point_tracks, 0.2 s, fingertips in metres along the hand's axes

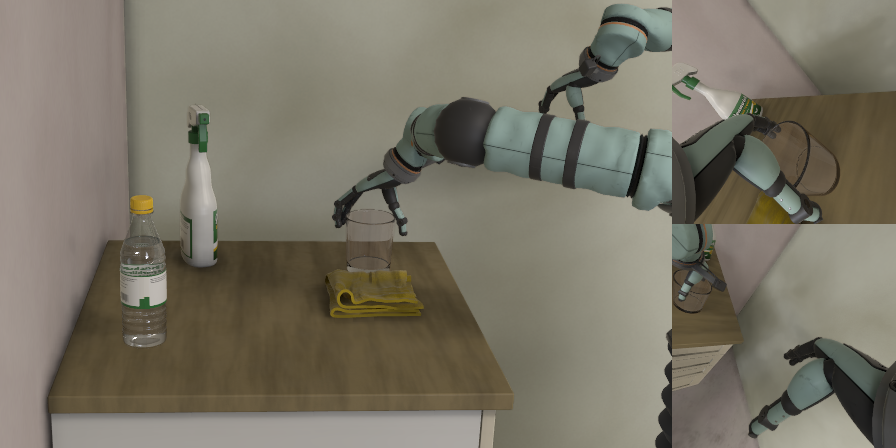R 382 -161 1800, -3 95 30, -59 -26 76, 81, tips 13 -10 103, 18 89 104, 3 90 105. L 60 5 1800, -4 95 30, 91 15 -38, 81, tips 13 17 99, 18 -96 100, 3 -96 102. Camera 627, 3 -95 -30
0: (567.5, 57.3, 1.764)
1: (583.4, 133.9, 1.762)
2: (538.8, 122.5, 1.839)
3 thumb: (0.013, -0.010, 0.103)
4 index: (0.018, 0.089, 0.104)
5 middle: (0.003, 0.090, 0.105)
10: (373.6, 157.4, 1.763)
11: (398.2, 230.8, 1.781)
12: (343.1, 221.7, 1.819)
13 thumb: (0.013, 0.017, 0.099)
14 index: (0.018, -0.096, 0.100)
15 middle: (0.003, -0.096, 0.102)

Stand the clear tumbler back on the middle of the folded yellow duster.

0: (567.5, 57.3, 1.764)
1: (583.4, 134.0, 1.762)
2: (538.8, 122.5, 1.839)
10: (373.5, 157.3, 1.763)
11: (398.0, 230.8, 1.781)
12: (343.0, 221.6, 1.819)
13 thumb: (0.013, 0.010, 0.103)
14 index: (0.018, -0.087, 0.104)
15 middle: (0.003, -0.088, 0.105)
